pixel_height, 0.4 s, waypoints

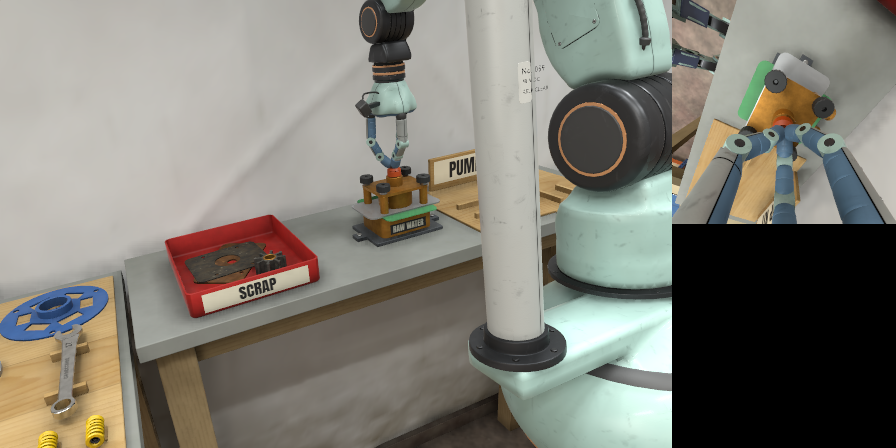R 87 268 952, 0 100 -1, -40 1 92, 0, tips 0 -7 147, 7 4 147, -5 4 147. Base. Camera 408, -3 38 92, 100 9 0

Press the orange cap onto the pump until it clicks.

R392166126501500501555t500535472i460477457m540476455 B500500500
